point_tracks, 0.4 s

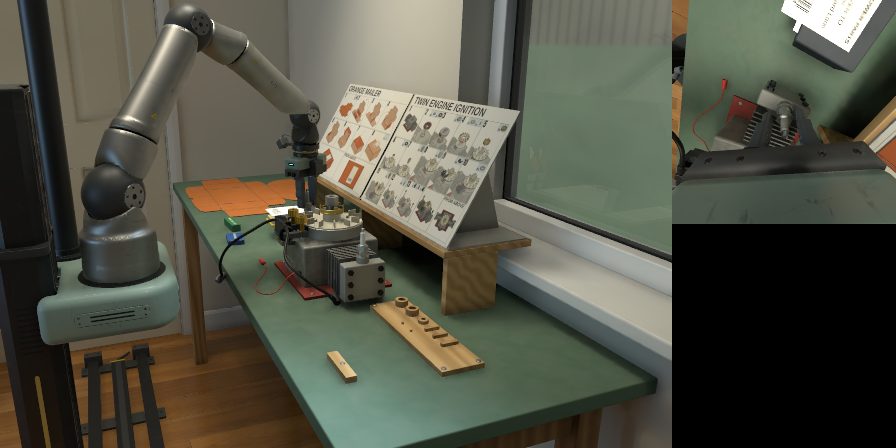R -75 -57 1580, 1 96 28, 62 -23 75, 33. Base. Camera 539, 0 -96 -29
0: (304.9, 154.8, 1.546)
1: (299.1, 202.9, 1.560)
2: (312.6, 198.7, 1.600)
base: (0.000, 0.000, 0.000)

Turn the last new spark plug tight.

0: (305.2, 154.5, 1.546)
1: (308.1, 203.1, 1.555)
2: (304.0, 198.0, 1.605)
